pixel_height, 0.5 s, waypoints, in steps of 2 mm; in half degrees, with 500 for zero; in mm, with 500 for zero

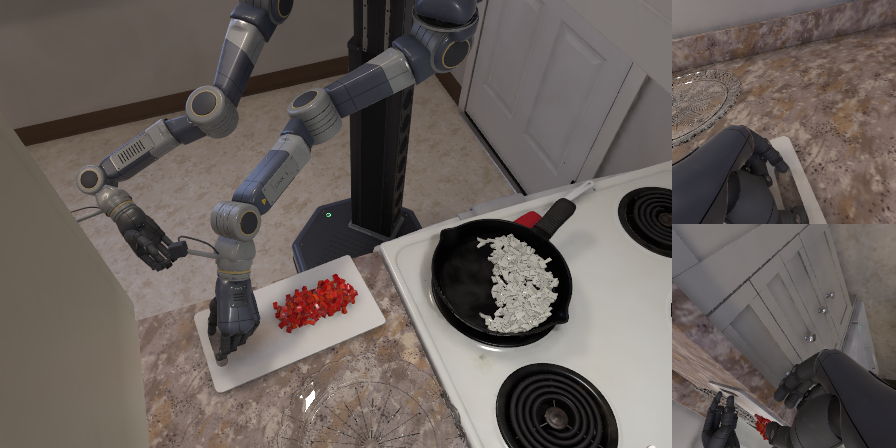R -405 896 614, 70 -26 -67, 18 97 -19, 22, tips 15 28 125, 21 65 126, 4 65 125, -12 66 122, -28 68 109. L -253 894 421, -41 89 -19, -40 0 91, 25, tips 15 -19 124, 15 -74 125, 6 -44 75, -10 -41 66, -21 -39 60. Camera 1829, -3 79 61, 100 3 0

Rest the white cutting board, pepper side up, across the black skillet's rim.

R160265457501501500499i500500500l500500500 L211334462500512500499t500500500i500500500m500500500r500500500l500500500
